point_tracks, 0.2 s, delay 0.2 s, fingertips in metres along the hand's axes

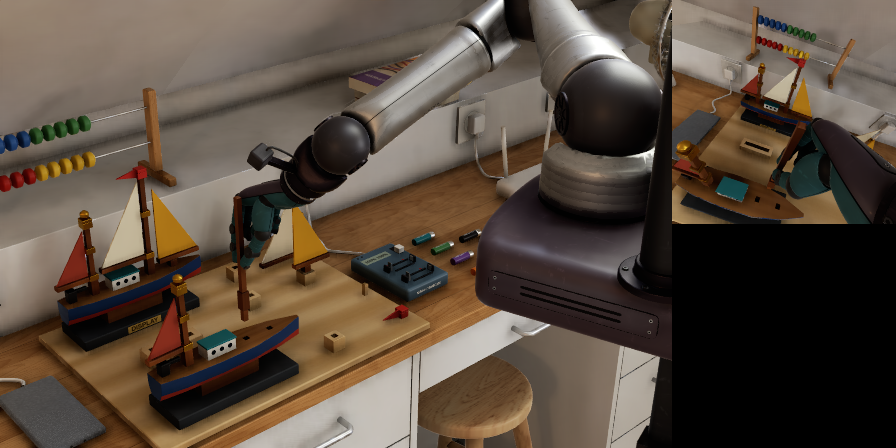R -134 46 1457, -30 93 23, -59 -37 72, 0, tips 15 36 124, 16 56 126, 7 44 71, -10 41 64, -21 40 57. Base. Camera 891, -1 -90 -45
0: (264.9, 176.3, 1.430)
1: (244.7, 258.0, 1.449)
2: (237.3, 252.5, 1.464)
3 thumb: (0.015, 0.036, 0.124)
4 index: (0.016, 0.056, 0.126)
5 middle: (0.007, 0.044, 0.071)
6 ring: (-0.010, 0.041, 0.064)
7 little: (-0.021, 0.040, 0.057)
base: (0.000, 0.000, 0.000)

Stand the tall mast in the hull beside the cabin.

0: (266.7, 188.6, 1.407)
1: (246.2, 271.4, 1.427)
2: (238.6, 265.7, 1.441)
3 thumb: (0.015, 0.039, 0.123)
4 index: (0.016, 0.054, 0.125)
6 ring: (-0.010, 0.040, 0.064)
